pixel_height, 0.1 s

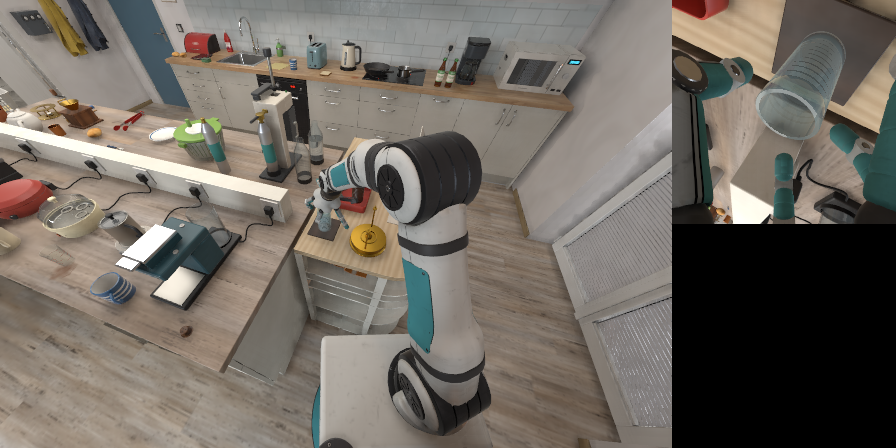R -47 648 633, -16 90 41, -84 9 -53, 83, tips 0 -50 147, 113 -36 129, 29 40 147, -29 40 146, -112 -37 130. Base. Camera 777, 0 76 65, 100 0 0

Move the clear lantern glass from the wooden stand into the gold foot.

R323210112500500500501t500500500i499500501m500500500r500500500l500500500 B500500500
